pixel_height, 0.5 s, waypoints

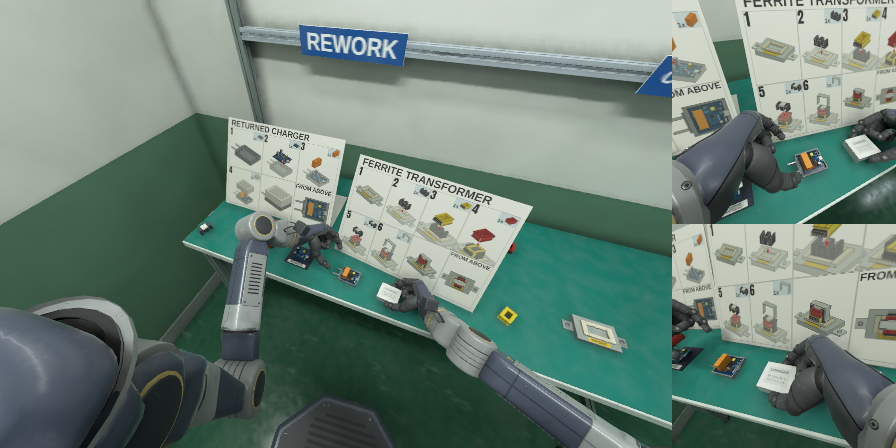R 151 625 302, -67 67 31, 43 1 90, 27, tips 15 17 124, 15 73 125, 6 45 63, -10 43 56, -22 42 51. L -8 565 391, 51 82 -26, -45 0 -89, 37, tips 15 -11 125, 15 -83 125, 6 -44 74, -10 -41 66, -22 -39 59. Base. Head 14 48. Camera 642, 0 75 67, 100 0 0

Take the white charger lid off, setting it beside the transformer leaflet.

R391294016500500500513t500491500i500511500m500499506r500498504l501498503 L332254076500500500500t500500500i500499500m500500500r500500499l500500500 B500500500 E499500
